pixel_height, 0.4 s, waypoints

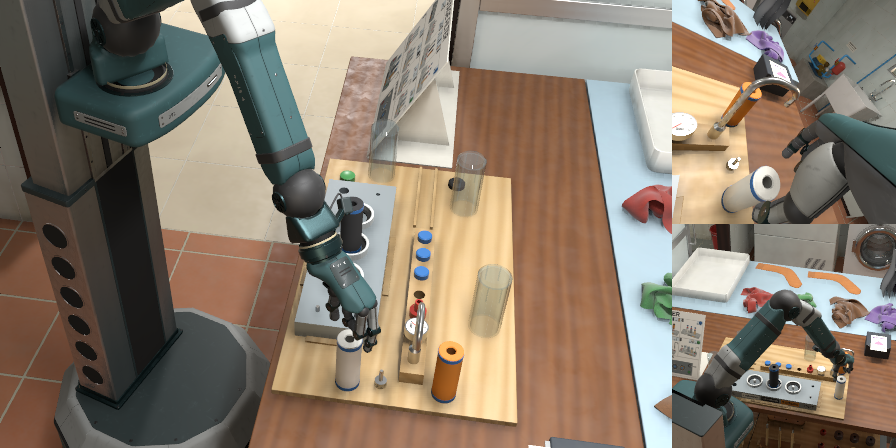R 50 950 831, -1 100 1, 64 1 -77, 42, tips 15 7 124, 15 86 126, 7 44 74. Base. Camera 1096, 2 66 75, 100 -3 0

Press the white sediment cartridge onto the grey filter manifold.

R348343111500500500490t500507500i501492500m500500500 B500500501
